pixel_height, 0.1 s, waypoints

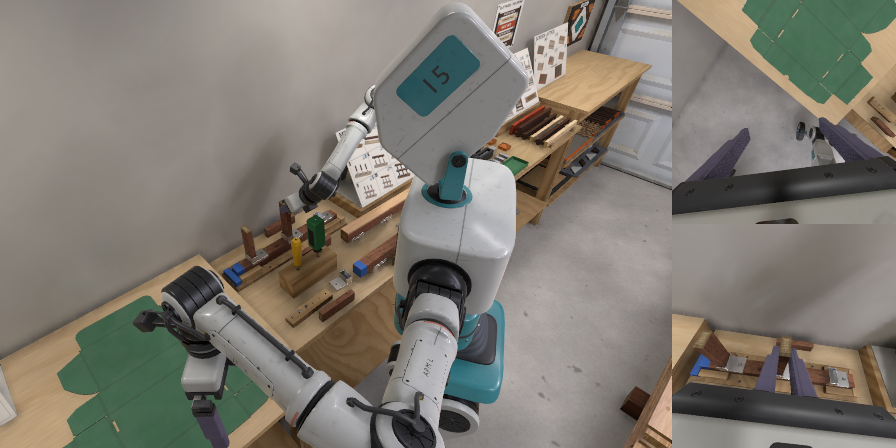R -167 828 1068, -49 70 52, 73 0 69, 18. L -184 662 339, 0 100 0, -2 0 100, 128. Base. Camera 1020, 0 64 77, 100 1 0

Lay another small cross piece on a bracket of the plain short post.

R286210181500500500482 L228397358 B500500500
